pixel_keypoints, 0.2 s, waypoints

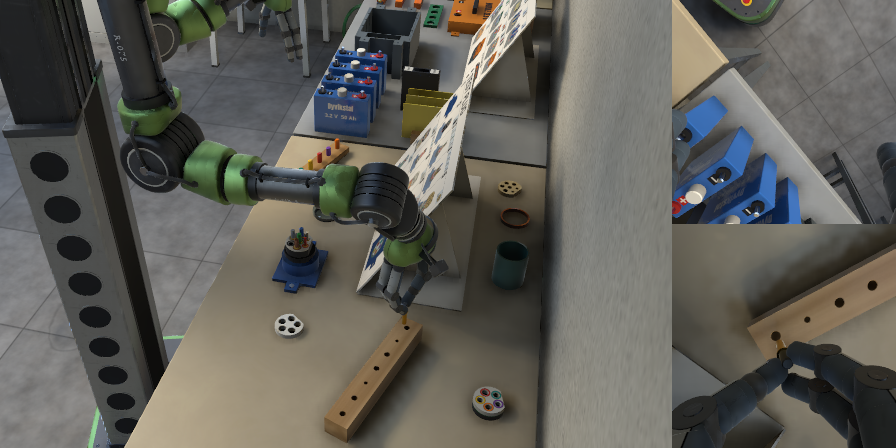R 112 124 1196, -4 83 56, -81 30 -50, 0, tips 0 -6 145, 12 11 147, -12 5 145. L -136 -426 1714, 0 77 64, -56 -52 64, 126, tips 0 75 145, 12 -74 147, -12 -74 147. Base. Camera 1802, 0 -77 -64

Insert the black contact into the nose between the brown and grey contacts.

R516459511517548511508553511t500506498i500492497m500499500 L439155500426212500458246500 B500500500
